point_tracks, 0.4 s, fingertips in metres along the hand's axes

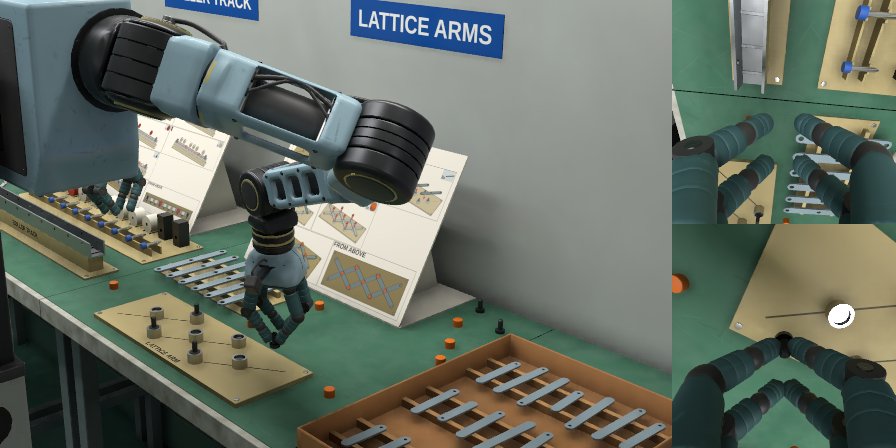R -83 152 1405, 3 91 41, -95 -11 30, 4, tips 18 -9 131, 19 10 131, -19 6 130, -19 -7 130. L -398 -34 1745, 9 97 23, 68 -23 69, 14, tips 19 15 131, 19 -15 131, -19 -15 131, -19 15 131. Base. Camera 662, 1 -95 -32
0: (273.6, 253.7, 1.355)
1: (285.6, 328.2, 1.401)
2: (270.6, 325.9, 1.408)
3 thumb: (0.018, -0.009, 0.131)
4 index: (0.019, 0.010, 0.131)
5 middle: (-0.019, 0.006, 0.130)
6 ring: (-0.019, -0.007, 0.130)
10: (106.7, 139.0, 1.718)
11: (124.2, 202.2, 1.757)
12: (108.3, 206.2, 1.733)
13 thumb: (0.019, 0.015, 0.131)
14 index: (0.019, -0.015, 0.131)
15 middle: (-0.019, -0.015, 0.131)
16 ring: (-0.019, 0.015, 0.131)
base: (0.000, 0.000, 0.000)

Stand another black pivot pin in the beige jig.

0: (237.9, 251.8, 1.361)
1: (249.4, 325.9, 1.408)
2: (236.9, 324.0, 1.414)
3 thumb: (0.018, -0.005, 0.129)
4 index: (0.019, 0.003, 0.128)
5 middle: (-0.019, 0.001, 0.128)
6 ring: (-0.019, -0.001, 0.128)
10: (106.6, 139.0, 1.718)
11: (124.2, 202.2, 1.758)
12: (108.0, 206.3, 1.733)
13 thumb: (0.019, 0.016, 0.131)
14 index: (0.019, -0.016, 0.131)
15 middle: (-0.019, -0.016, 0.131)
16 ring: (-0.019, 0.016, 0.131)
